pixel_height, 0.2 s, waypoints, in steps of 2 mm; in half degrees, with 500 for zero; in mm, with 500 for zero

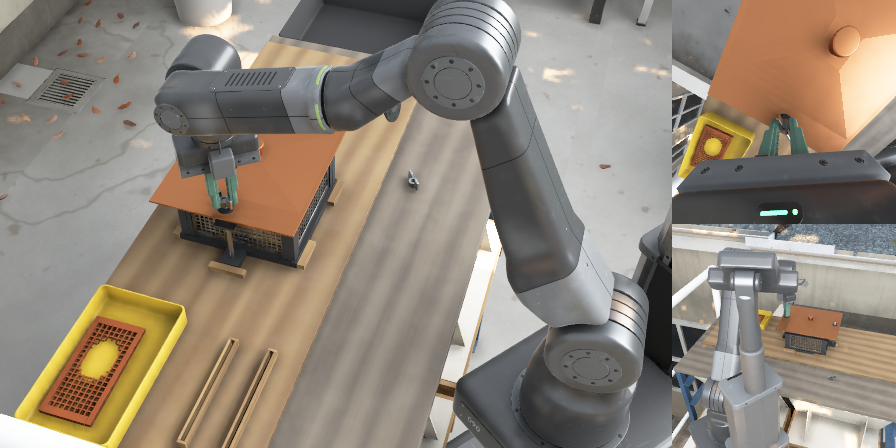R -170 887 882, 0 100 0, 95 0 31, 14. Camera 1894, -1 73 68, 100 1 0

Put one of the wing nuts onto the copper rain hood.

R223196503500542500486
